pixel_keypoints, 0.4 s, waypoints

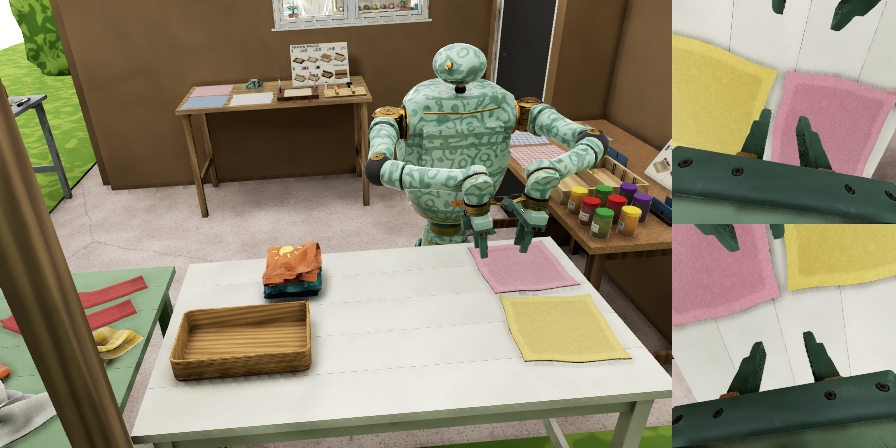R 407 69 1442, 20 86 47, 4 47 -88, 45. L 520 58 1444, -10 88 47, -5 -47 88, 31. Base. Camera 1736, -5 -88 -48

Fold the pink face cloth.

R644466586641514575645524586 L708458588698507579704516586 B500500500
